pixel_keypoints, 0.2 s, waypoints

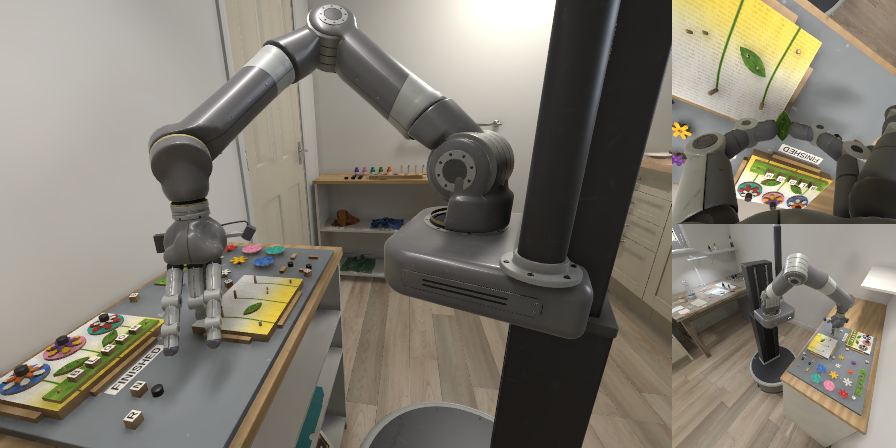R -238 157 575, 5 96 27, 21 26 -94, 13, tips 0 -20 158, 30 126 156, 0 16 160, -30 124 157. Base. Camera 401, -5 -95 -32

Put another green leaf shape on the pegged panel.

R380524551392606537387613559t500504498i500500500m500492496r500500500 B500500499
